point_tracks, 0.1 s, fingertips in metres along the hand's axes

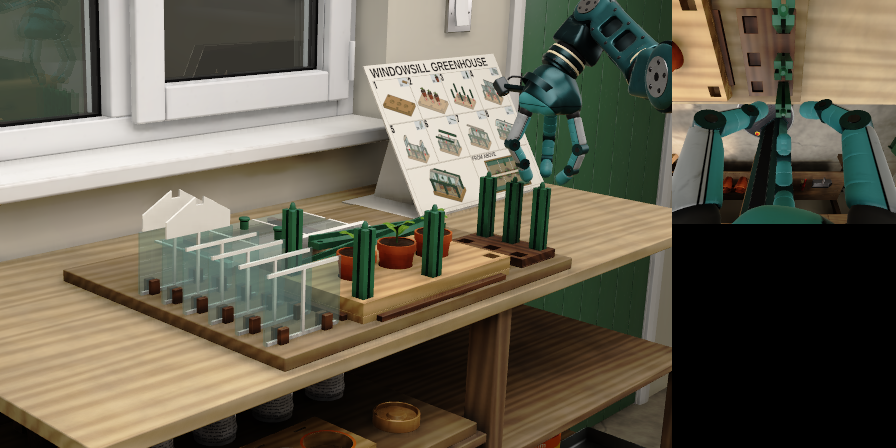R 319 -80 1634, -3 97 26, 96 -5 28, 41, tips 0 -29 152, 25 14 152, -25 14 152. Base. Camera 1380, 3 -97 -25
0: (550.6, 92.1, 1.603)
1: (525.9, 171.3, 1.625)
2: (562.1, 170.0, 1.642)
3 thumb: (0.000, -0.029, 0.152)
4 index: (0.025, 0.014, 0.152)
5 middle: (-0.025, 0.014, 0.152)
base: (0.000, 0.000, 0.000)

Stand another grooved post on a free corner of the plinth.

0: (550.3, 95.4, 1.604)
1: (525.6, 174.5, 1.626)
2: (562.0, 173.1, 1.644)
5 middle: (-0.024, 0.014, 0.152)
